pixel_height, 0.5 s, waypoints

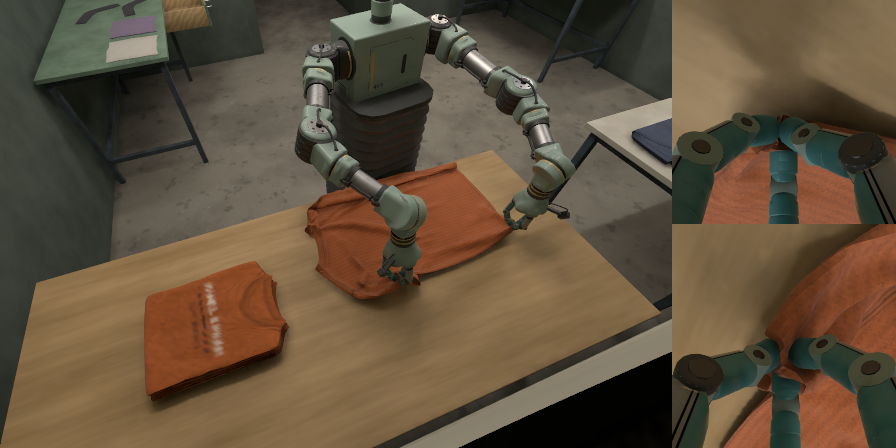R 156 793 421, 7 98 -17, -36 19 91, 2, tips 0 -8 147, 9 5 146, -7 5 147. L 555 836 629, 0 100 0, -15 0 -99, 2, tips 0 5 147, 8 -6 147, -10 -6 145. Base. Camera 893, -2 79 61, 100 2 0

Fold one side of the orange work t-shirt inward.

R390254158506500502537t500530478i466481470m535478466 L513214078500500500537t500470478i464523466m532518472 B500500500
